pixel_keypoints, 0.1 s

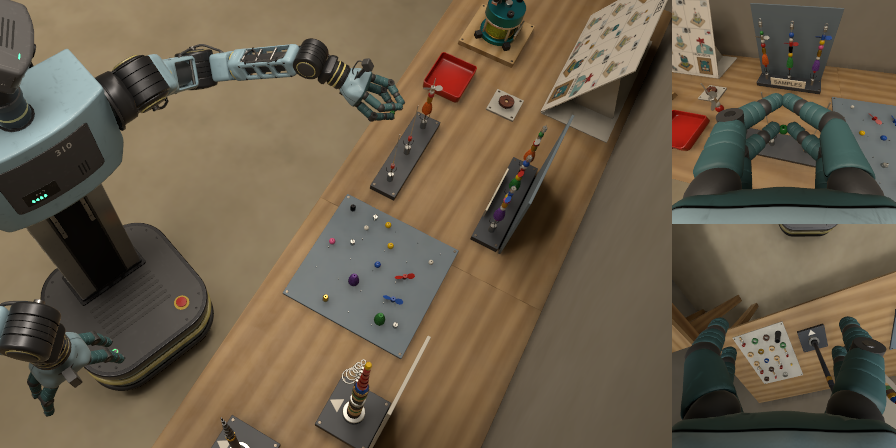R -423 248 1100, -5 46 89, 75 -57 34, 112, tips 19 -66 131, 19 66 131, -19 66 131, -19 -66 131. L 134 -268 1545, 86 45 23, -31 83 -45, 0, tips 19 5 131, 19 -8 131, -19 -12 131, -19 11 131. Base. Camera 2239, 5 -46 -88

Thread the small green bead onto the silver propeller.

R220691500 L529250509570296508574284510t500498499i500503499m500507497r500494498 B500500500
